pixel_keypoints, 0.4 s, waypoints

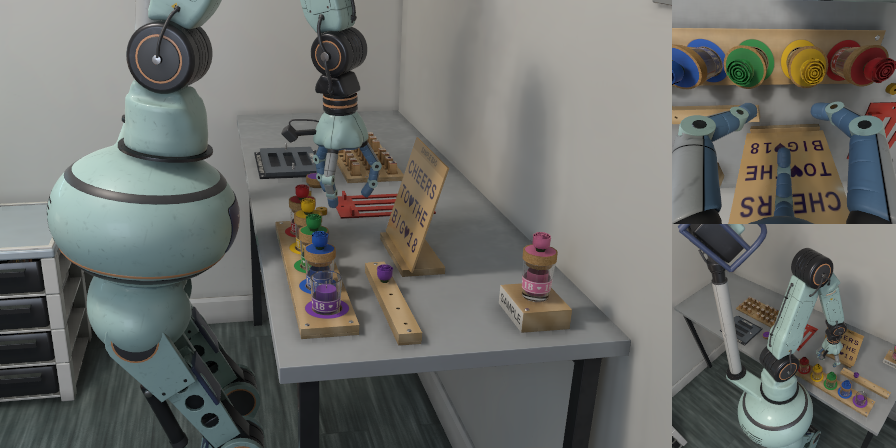R 11 -59 1382, 2 91 42, 35 -40 84, 70, tips 0 -43 146, 37 21 147, -37 21 147. Base. Camera 594, 1 -93 -37

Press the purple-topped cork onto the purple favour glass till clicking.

R502330607494429603510406601t500500500i500500500m500500500 B500500500
